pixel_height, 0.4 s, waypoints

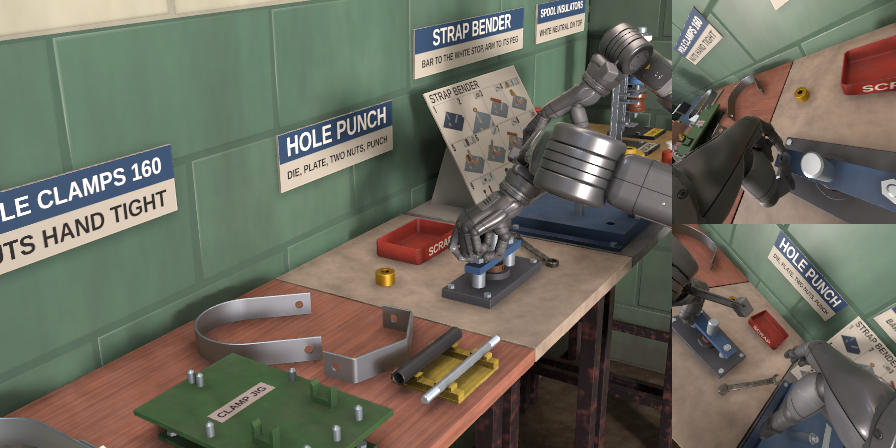R 407 401 1518, 0 100 0, -92 0 38, 96, tips 15 -12 123, 21 106 124, 4 106 125, -13 107 122, -28 104 102. L 226 547 1338, 0 100 1, 100 0 8, 4, tips 17 -32 106, 19 -59 108, 7 -43 64, -10 -41 57, -22 -40 53. Base. Camera 606, -1 33 95, 100 4 0

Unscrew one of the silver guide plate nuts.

R558152205500500500500 L477263058499456499501t501502500i500499500m500500501r500500501l500500501 B500500500
